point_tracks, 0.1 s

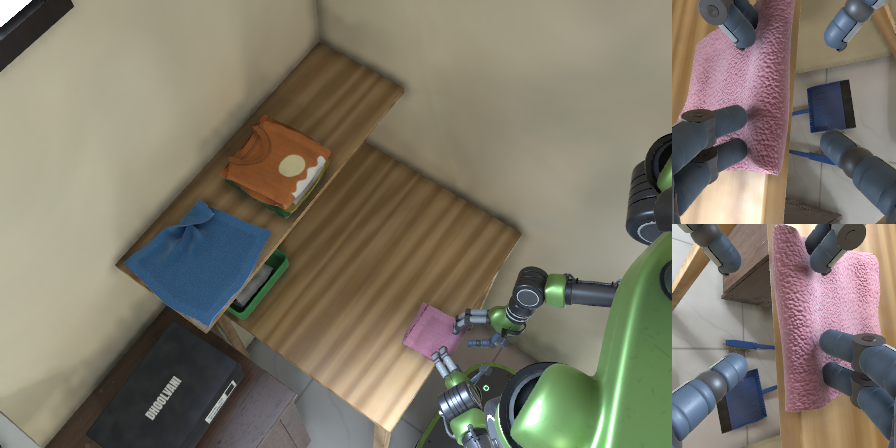R 325 278 1720, -74 38 55, -63 -67 -39, 45, tips 0 -32 146, 12 30 146, -12 31 146. L 278 339 1693, -13 -40 91, 63 67 39, 46, tips 0 32 146, 12 -31 147, -12 -30 147. Base. Camera 2493, -4 -44 -90
0: (506.8, 319.3, 1.654)
1: (471.8, 341.8, 1.733)
2: (457.2, 326.0, 1.707)
3: (0.000, -0.032, 0.146)
4: (0.012, 0.030, 0.146)
5: (-0.012, 0.031, 0.146)
10: (462.4, 390.8, 1.585)
11: (455.4, 368.2, 1.706)
12: (440.2, 352.5, 1.680)
13: (0.000, 0.032, 0.146)
14: (0.012, -0.031, 0.147)
15: (-0.012, -0.030, 0.147)
base: (0.000, 0.000, 0.000)

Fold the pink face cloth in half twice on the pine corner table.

0: (505.6, 318.4, 1.654)
1: (470.4, 340.8, 1.732)
2: (455.9, 324.9, 1.706)
3: (0.000, -0.032, 0.145)
5: (-0.012, 0.031, 0.147)
10: (461.5, 389.8, 1.584)
11: (453.8, 367.0, 1.705)
12: (439.0, 351.3, 1.678)
14: (0.012, -0.032, 0.147)
